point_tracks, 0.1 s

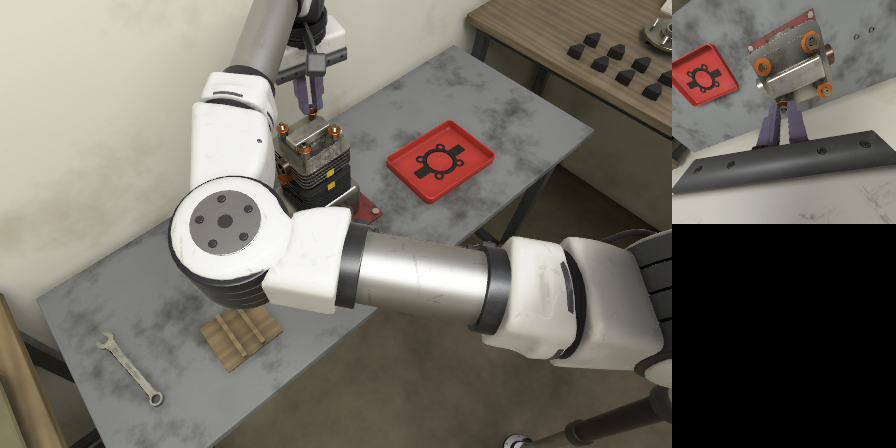R -40 -191 702, 4 54 84, -88 41 -22, 12. Base. Camera 1458, -4 -55 -84
0: (301.6, 33.5, 0.602)
1: (318.6, 98.4, 0.706)
2: (300.4, 105.5, 0.699)
base: (0.000, 0.000, 0.000)

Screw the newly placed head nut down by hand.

0: (301.4, 34.3, 0.602)
1: (323.9, 99.1, 0.706)
2: (295.1, 105.8, 0.700)
